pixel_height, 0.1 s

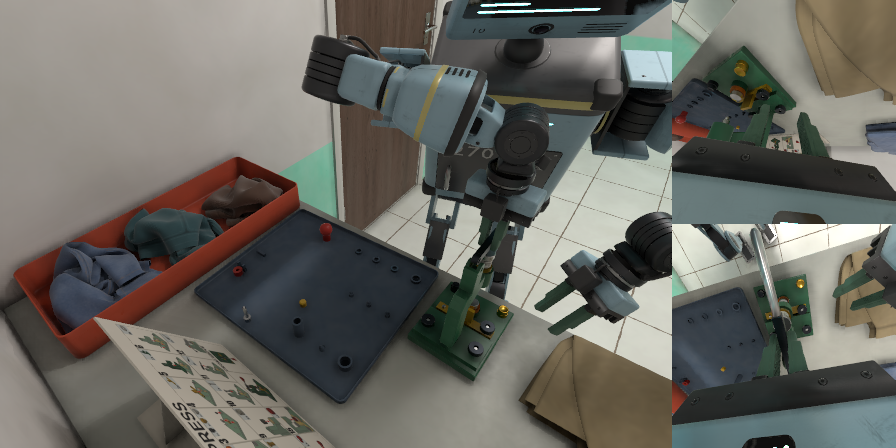R 254 463 494, -1 100 0, 75 0 -66, 11. L 360 577 409, -57 82 -4, 7 0 -100, 40. Base. Camera 701, -3 64 77, 100 5 0

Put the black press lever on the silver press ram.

R488240238500500500489 L549316124 B500500500
